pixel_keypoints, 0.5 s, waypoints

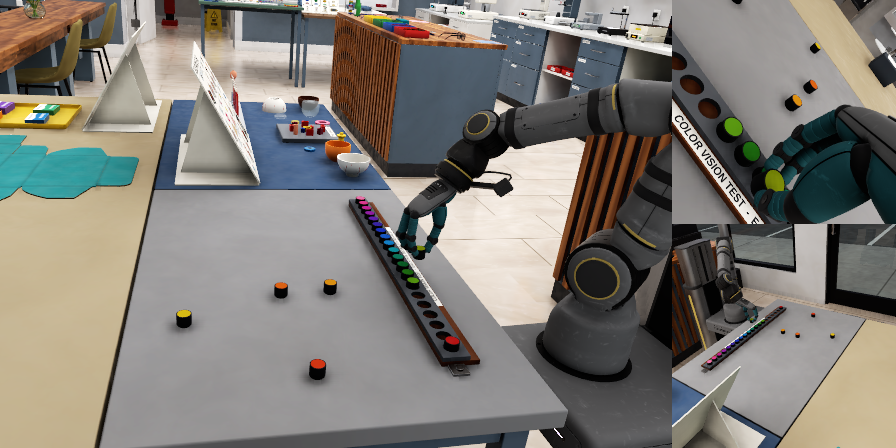R 141 39 999, -8 91 40, -92 9 -38, 14, tips 13 25 104, 20 52 105, 5 51 105. Base. Camera 1280, 7 -92 -40

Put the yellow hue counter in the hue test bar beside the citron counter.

R595465423589570425578574427t500510497i499496499m500493497
